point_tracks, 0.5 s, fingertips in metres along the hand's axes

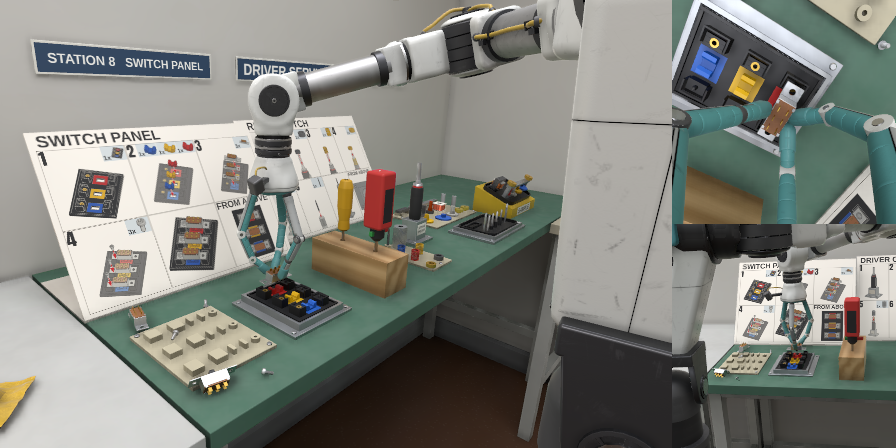R -109 81 798, -3 95 30, -75 -22 62, 13, tips 0 -18 199, 6 8 197, -6 8 197. Camera 377, 4 -95 -30
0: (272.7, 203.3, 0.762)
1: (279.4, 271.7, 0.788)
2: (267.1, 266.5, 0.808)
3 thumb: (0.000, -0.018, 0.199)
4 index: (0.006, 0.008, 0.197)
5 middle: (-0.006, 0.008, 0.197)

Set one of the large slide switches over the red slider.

0: (270.0, 204.4, 0.766)
1: (276.0, 271.9, 0.793)
2: (268.6, 269.0, 0.806)
3 thumb: (0.000, -0.006, 0.196)
4 index: (0.002, 0.000, 0.194)
5 middle: (-0.001, 0.000, 0.194)
